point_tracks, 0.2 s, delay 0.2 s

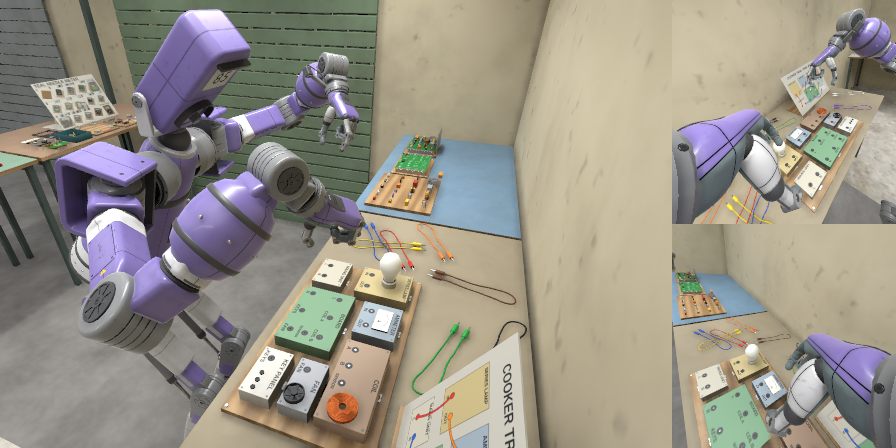R -8 30 718, -12 65 75, 96 -11 25, 43, tips 15 6 121, 16 85 119, 6 44 74, -10 40 66. L -9 -210 1015, -29 92 27, -63 -39 67, 43, tips 15 -6 121, 16 -85 119, 6 -44 74, -10 -40 66. Base. Camera 694, 1 -86 -50
0: (339.2, 193.9, 0.628)
1: (314.6, 240.8, 0.710)
2: (347.1, 236.8, 0.726)
3: (0.015, 0.006, 0.121)
4: (0.016, 0.085, 0.119)
5: (0.006, 0.044, 0.074)
6: (-0.010, 0.040, 0.066)
10: (345.1, 98.8, 0.983)
11: (324.4, 141.1, 1.036)
12: (339.4, 147.1, 0.994)
13: (0.015, -0.006, 0.121)
14: (0.016, -0.085, 0.119)
15: (0.006, -0.044, 0.074)
16: (-0.010, -0.040, 0.066)
base: (0.000, 0.000, 0.000)

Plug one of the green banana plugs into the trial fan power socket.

0: (377.1, 228.6, 0.657)
1: (360.2, 269.5, 0.744)
2: (379.3, 270.1, 0.745)
3: (0.017, 0.025, 0.107)
4: (0.017, 0.067, 0.108)
5: (0.006, 0.044, 0.075)
6: (-0.010, 0.039, 0.067)
10: (345.1, 98.7, 0.983)
11: (327.4, 142.3, 1.028)
12: (336.3, 145.9, 1.002)
13: (0.017, -0.025, 0.106)
14: (0.017, -0.070, 0.108)
15: (0.006, -0.043, 0.075)
